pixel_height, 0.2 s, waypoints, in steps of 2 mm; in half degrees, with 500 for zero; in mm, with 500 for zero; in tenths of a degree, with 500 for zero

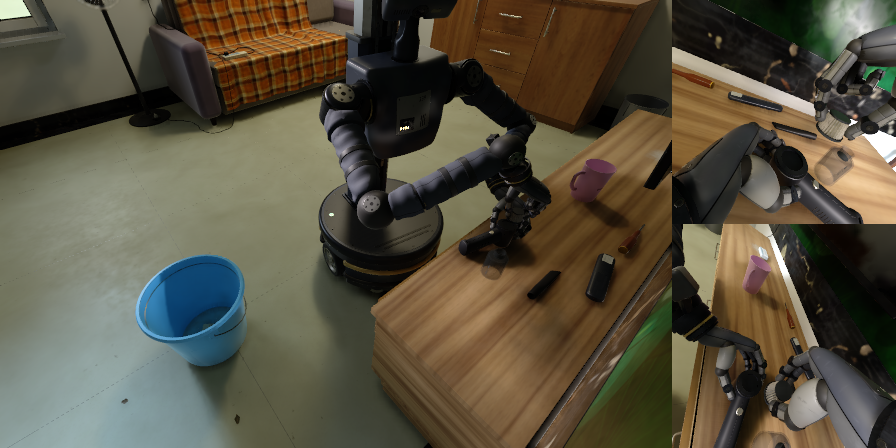R 467 569 643, -1 100 0, 100 1 4, 25, tips 17 25 124, 24 65 126, 5 65 125, -10 43 56, -22 42 51. L 480 666 678, -46 50 -73, -84 0 53, 46, tips 15 -14 124, 21 -74 126, 4 -76 125, -12 -74 122, -27 -72 109. Base. Camera 1171, -1 68 73, 100 2 0

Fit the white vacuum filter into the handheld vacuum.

R512213284501489500486t502533488i497482494m501482492r500500500l501499501 L505229253500500500484t503463490i500520495m500510498r501506499l500500500 B500500500
